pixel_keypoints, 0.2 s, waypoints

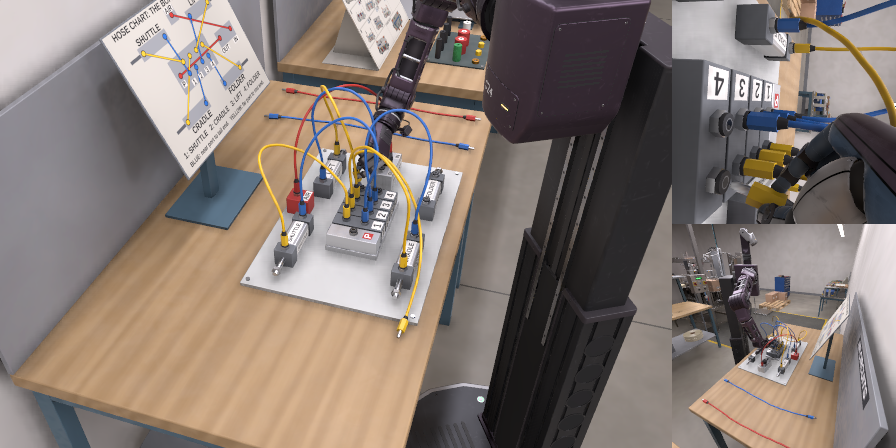R 51 -118 1511, -70 66 27, 21 56 -80, 3, tips 14 29 104, 13 51 105, 6 38 52, -8 36 46, -18 35 42. Base. Camera 1839, -1 -77 -64

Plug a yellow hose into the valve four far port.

R559367500520419498523424502t500513496i502489496m500500500r500500500l500500500 B500500500
